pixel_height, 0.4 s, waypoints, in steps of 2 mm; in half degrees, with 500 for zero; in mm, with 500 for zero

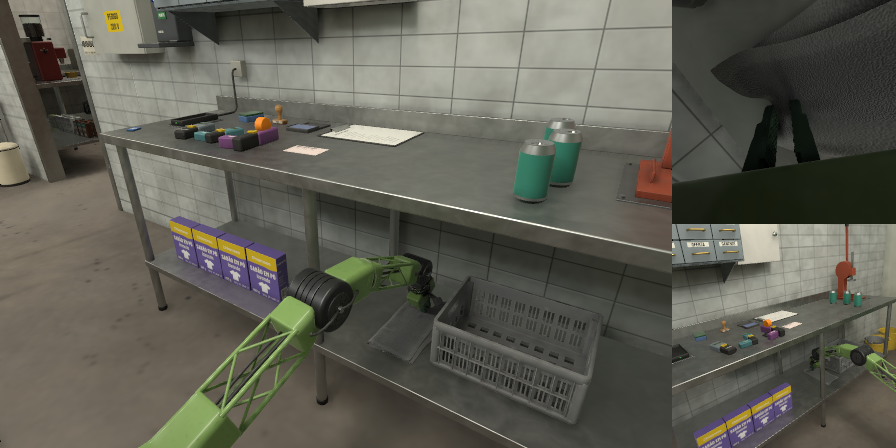R 300 916 1205, 27 91 32, -59 42 -69, 18. Camera 1210, -1 42 91, 100 3 0

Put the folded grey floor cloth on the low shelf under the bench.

R425304156500500500517
